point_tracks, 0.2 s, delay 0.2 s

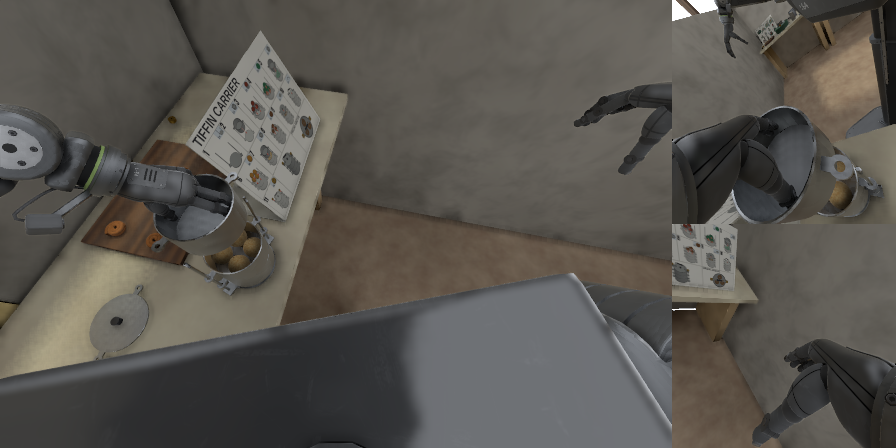R 411 -125 379, 0 46 89, -17 -87 45, 81, tips 13 -11 103, 18 89 104, 3 90 105, -11 90 102, -24 88 86. L -236 -9 416, 0 46 89, -98 16 -8, 81, tips 1 1 104, 18 -104 97, 3 -106 102, -8 -33 55, -18 -33 50. Base. Camera 617, 0 -46 -89
0: (707.9, 60.0, 0.273)
1: (626.3, 167.1, 0.357)
2: (582.5, 119.3, 0.402)
3: (0.013, -0.011, 0.103)
4: (0.018, 0.089, 0.104)
5: (0.003, 0.090, 0.105)
6: (-0.011, 0.090, 0.102)
7: (-0.024, 0.088, 0.086)
10: (146.8, 171.6, 0.310)
11: (163.6, 222.4, 0.412)
12: (225.3, 213.1, 0.420)
13: (0.001, 0.001, 0.104)
14: (0.018, -0.104, 0.097)
15: (0.003, -0.106, 0.102)
16: (-0.008, -0.033, 0.055)
17: (-0.018, -0.033, 0.050)
base: (0.000, 0.000, 0.000)

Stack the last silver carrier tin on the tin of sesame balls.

0: (708.1, 60.2, 0.273)
1: (626.3, 167.2, 0.356)
2: (582.6, 119.3, 0.402)
10: (166.0, 191.2, 0.344)
11: (177.5, 233.5, 0.447)
12: (234.1, 224.6, 0.455)
13: (0.001, 0.027, 0.092)
14: (0.022, -0.115, 0.088)
15: (0.001, -0.119, 0.094)
